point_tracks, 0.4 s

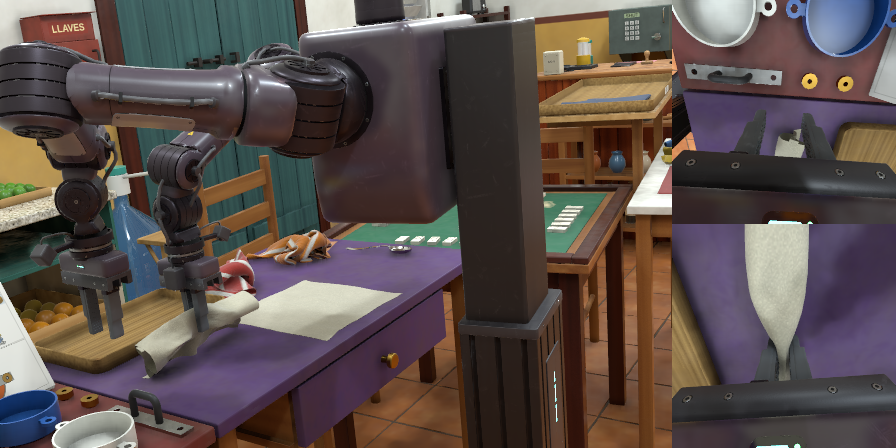R -243 177 1403, 14 97 21, 80 2 -60, 10. L -356 160 1224, 10 96 24, -81 -6 59, 40. Base. Camera 1341, -11 -96 -24
0: (185.7, 257.9, 1.378)
1: (191.7, 322.0, 1.412)
2: (203.6, 323.6, 1.394)
10: (91.2, 252.4, 1.195)
11: (92.4, 323.9, 1.242)
12: (117.3, 329.4, 1.207)
base: (0.000, 0.000, 0.000)

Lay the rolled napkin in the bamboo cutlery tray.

0: (177.4, 248.9, 1.412)
1: (187.8, 312.3, 1.441)
2: (197.3, 312.7, 1.426)
10: (91.2, 252.3, 1.195)
11: (92.5, 323.8, 1.242)
12: (117.3, 329.3, 1.207)
